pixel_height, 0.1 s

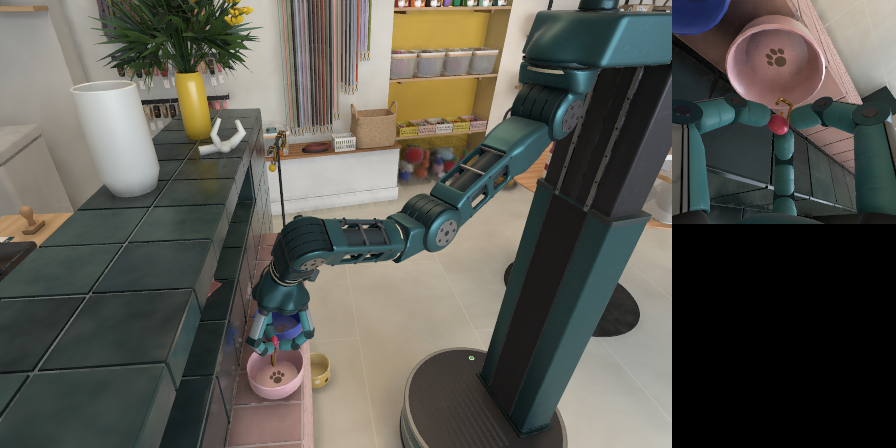R -114 542 466, -15 96 -24, 46 -15 -87, 18, tips 0 -22 136, 13 7 137, -13 7 137. Camera 642, 0 52 86, 100 0 0

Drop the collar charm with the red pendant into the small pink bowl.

R273350096503499500485t500502499i495499498m505499497
